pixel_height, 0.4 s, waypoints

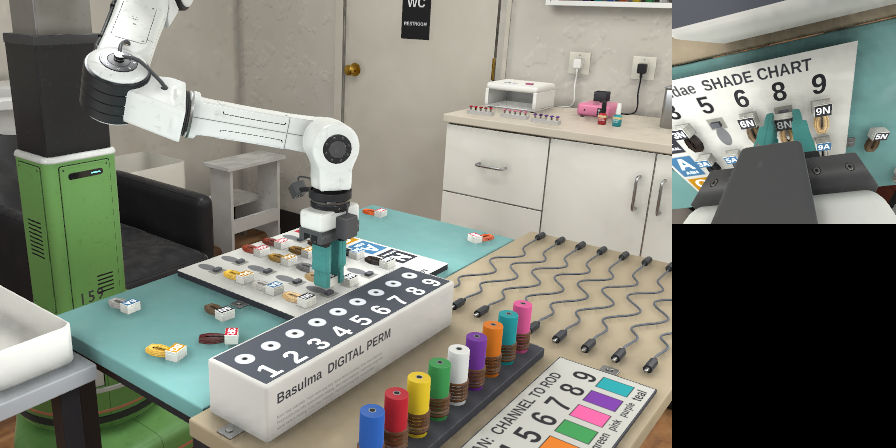R -4 450 1090, 0 100 0, -64 0 -77, 24. Base. Camera 494, 1 31 95, 100 -2 0

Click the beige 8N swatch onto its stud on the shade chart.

R328279038500500500477 B500500500
